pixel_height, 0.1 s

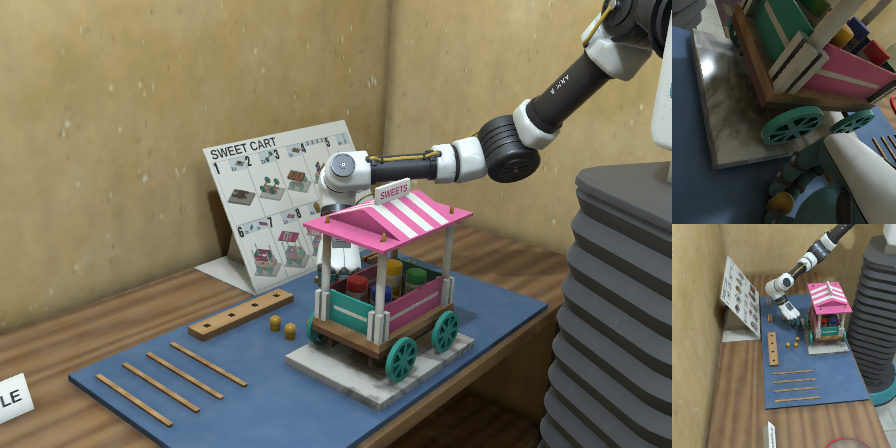R 39 588 1193, 0 100 0, 7 0 -100, 10, tips 16 36 124, 23 61 125, 6 61 125, -9 41 57, -21 41 52. Base. Camera 617, 1 34 94, 100 -3 0

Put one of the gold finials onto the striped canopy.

R345290052500499500490t501510497i499494498m500493497r499500500l500501499 B500500500
